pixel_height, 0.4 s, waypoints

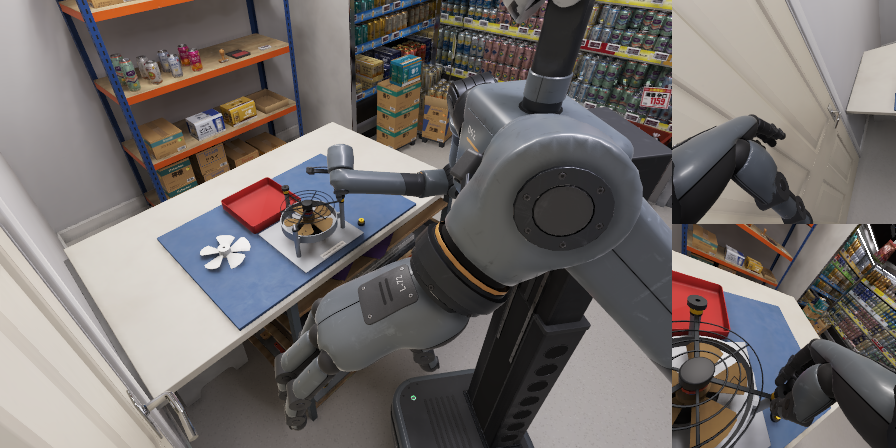R -29 780 1064, -1 100 -1, 8 1 100, 18, tips 17 28 124, 25 61 125, 6 65 125, -13 40 66. L 7 331 189, 0 100 0, 99 0 13, 96, tips 17 13 122, 29 -106 123, 6 -107 125, -18 -107 121. Base. Camera 946, -3 65 76, 100 5 0

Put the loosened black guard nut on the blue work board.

R339193166499426500483t501512497i499493498m500494498r500500496 L362369615
